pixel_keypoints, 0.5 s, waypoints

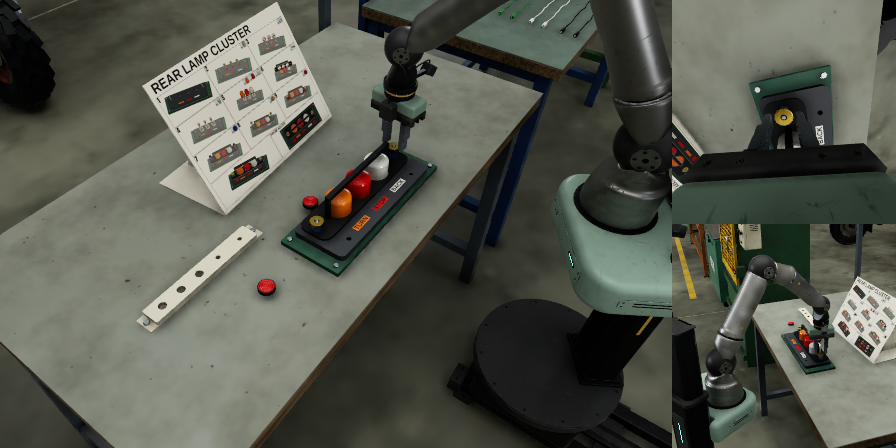R 130 -185 1189, 0 69 73, 73 50 -47, 33. Base. Camera 810, 1 -69 -73

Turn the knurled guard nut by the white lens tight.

R562303497546376482569369513 B500500500
